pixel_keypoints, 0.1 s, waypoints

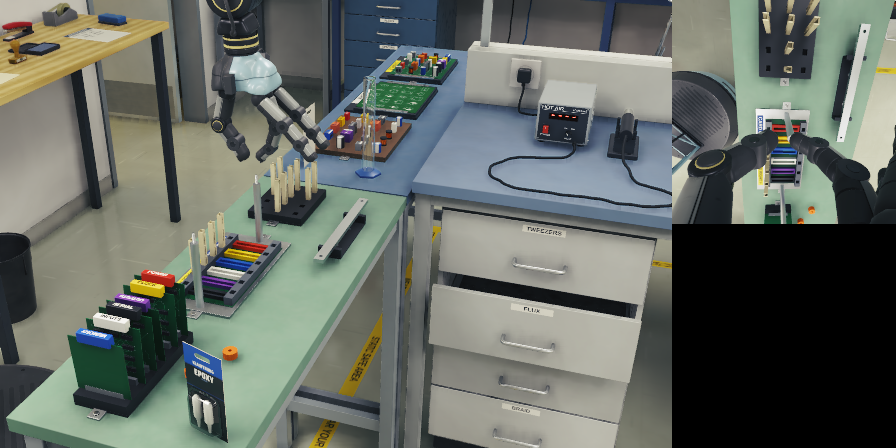R -149 -133 1449, 5 90 44, 94 10 -32, 13, tips 0 -19 176, 30 123 158, 0 17 178, -30 123 158. Camera 1470, 0 -89 -46

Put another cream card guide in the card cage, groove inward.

R456278573454369570471370569t500499500i500502498m500500500r500501499
